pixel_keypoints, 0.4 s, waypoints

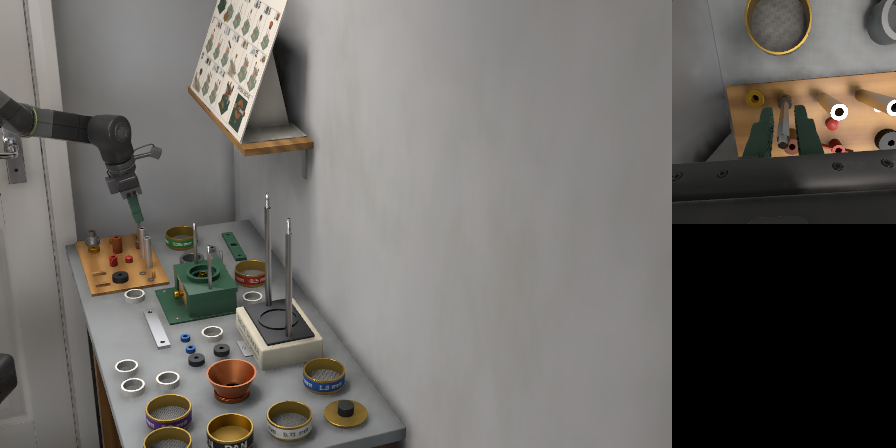R -485 -22 2167, 17 86 48, 38 39 -84, 21. Base. Camera 989, 2 -91 -42

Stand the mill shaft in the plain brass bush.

R288422500301484496302490505 B500500500
